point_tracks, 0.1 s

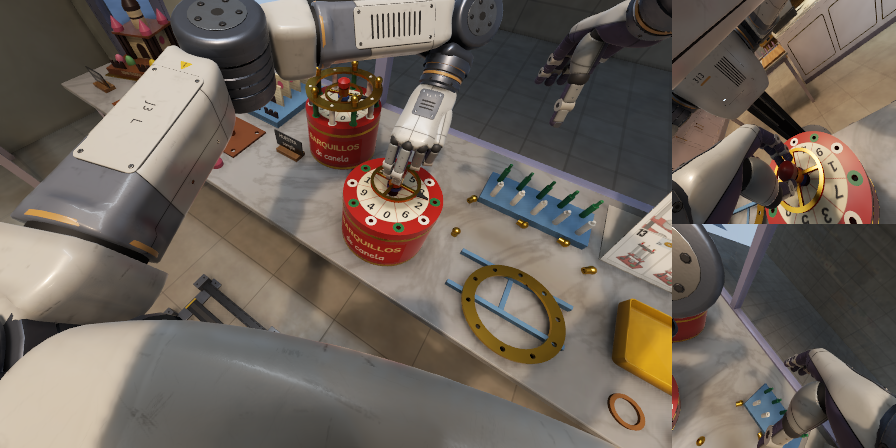R 341 -202 417, 0 55 84, 26 -81 53, 96, tips 15 -12 123, 21 106 124, 4 106 125, -13 107 122, -28 104 102. L 113 -100 477, -2 58 81, 47 -71 52, 22, tips 14 -27 124, 24 -64 125, 6 -65 126, -10 -43 56, -22 -42 51. Camera 551, 0 -54 -84
0: (618.8, 0.2, 0.316)
1: (557.0, 117.2, 0.386)
2: (544.4, 76.4, 0.447)
3: (0.015, -0.012, 0.123)
4: (0.021, 0.106, 0.124)
5: (0.004, 0.106, 0.125)
6: (-0.013, 0.107, 0.122)
7: (-0.028, 0.104, 0.102)
10: (415.2, 105.2, 0.379)
11: (401.3, 161.0, 0.488)
12: (393.2, 175.1, 0.466)
13: (0.014, -0.027, 0.124)
14: (0.024, -0.064, 0.125)
15: (0.006, -0.065, 0.126)
16: (-0.010, -0.043, 0.056)
17: (-0.022, -0.042, 0.051)

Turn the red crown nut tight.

0: (619.2, 0.2, 0.316)
1: (557.2, 117.3, 0.386)
2: (544.6, 76.4, 0.447)
10: (415.1, 105.6, 0.379)
11: (399.7, 163.5, 0.484)
12: (394.9, 173.3, 0.469)
13: (0.014, -0.029, 0.124)
14: (0.024, -0.063, 0.125)
15: (0.006, -0.064, 0.126)
16: (-0.011, -0.043, 0.055)
